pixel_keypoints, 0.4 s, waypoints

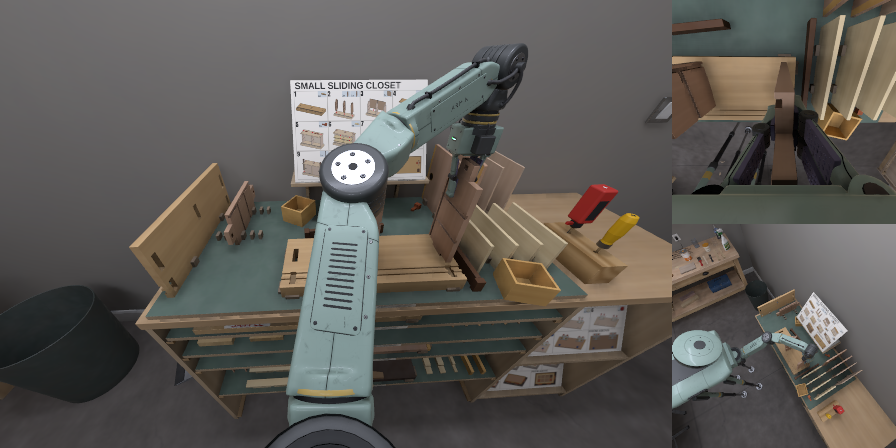R 297 -85 551, 0 83 56, 100 -4 4, 14. Base. Camera 508, 0 -80 -60

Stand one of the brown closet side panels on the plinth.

R633379510613453511621452509 B500500500
